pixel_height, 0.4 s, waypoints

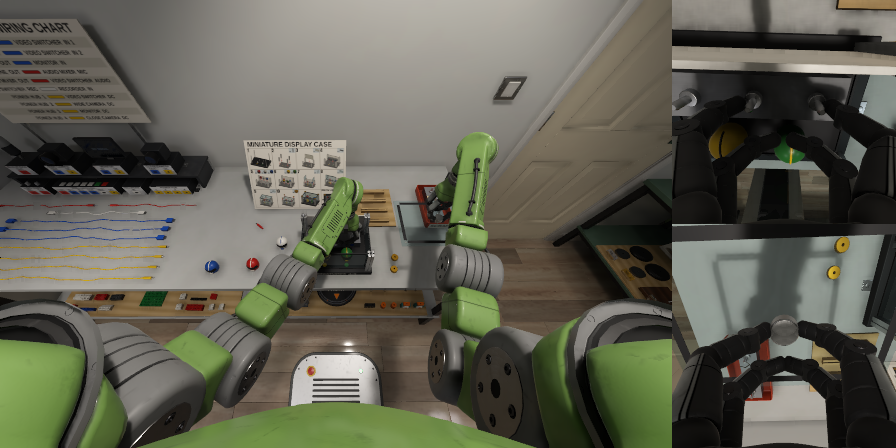R 344 599 461, 0 100 0, -100 0 0, 20, tips 18 -17 145, 18 19 146, -18 5 141, -18 -4 141. L 30 738 447, -1 100 -2, 100 1 0, 73, tips 18 45 146, 18 -44 147, -18 -10 141, -18 10 141. Base. Head 0 55. Camera 821, 0 82 57, 100 0 0

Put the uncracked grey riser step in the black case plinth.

R437212223500500500485t500534479i501450463m500468476r500533476 L343231125500500500518t500509500i500491500m500464505r500536506 B500500500 E499500
